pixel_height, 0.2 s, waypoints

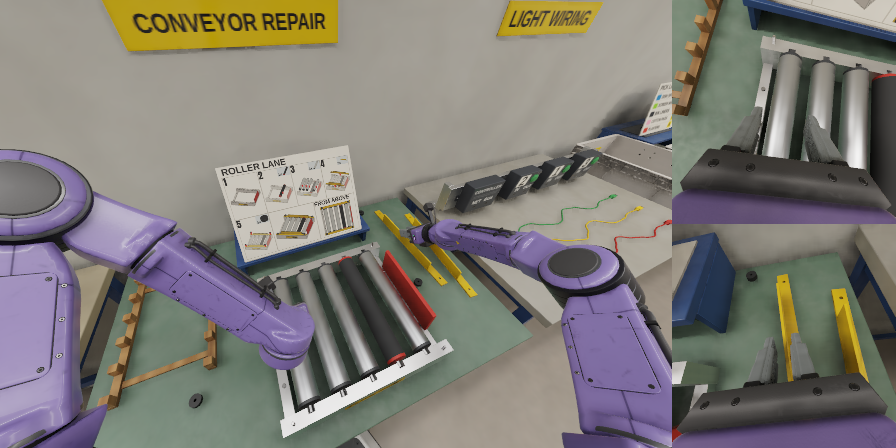R 271 617 607, -33 64 69, 90 0 43, 22. L -124 549 252, -22 81 54, 93 0 37, 59. Base. Camera 684, 0 69 73, 100 0 0

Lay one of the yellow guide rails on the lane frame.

R404234047500500500500 L286312135498500499500 B500500500
